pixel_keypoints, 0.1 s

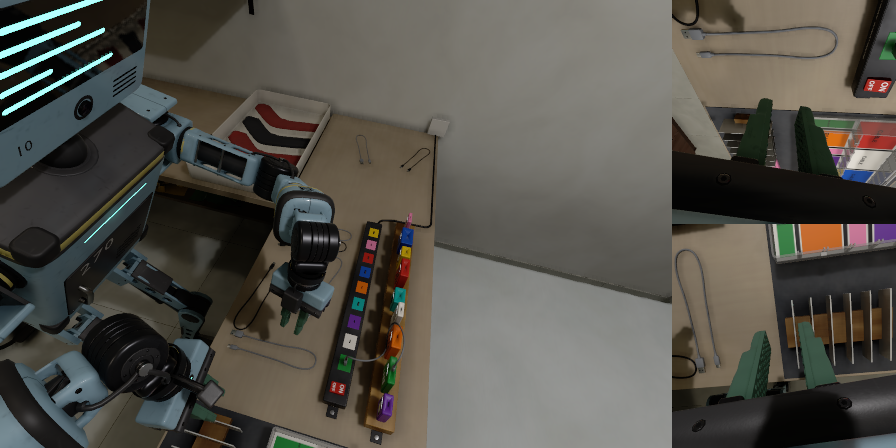R -205 295 516, 22 69 69, -14 72 -68, 26. L -90 204 639, -26 83 49, 88 41 -25, 22. Base. Camera 767, 9 -67 -73

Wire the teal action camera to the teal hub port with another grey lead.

R334726500 L467582500464654500447639500 B500505500
